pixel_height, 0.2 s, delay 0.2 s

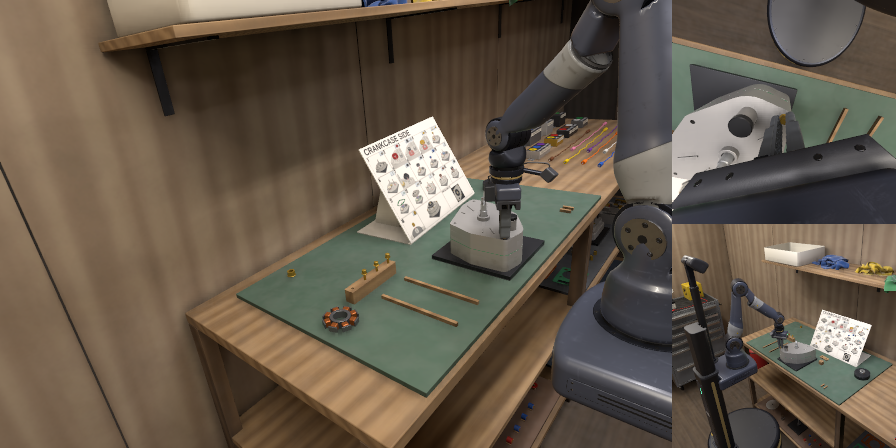R 326 456 897, 0 100 0, -22 0 -97, 9. Base. Camera 581, -5 40 92, 99 13 0

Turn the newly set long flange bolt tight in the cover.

R504230125500574500515
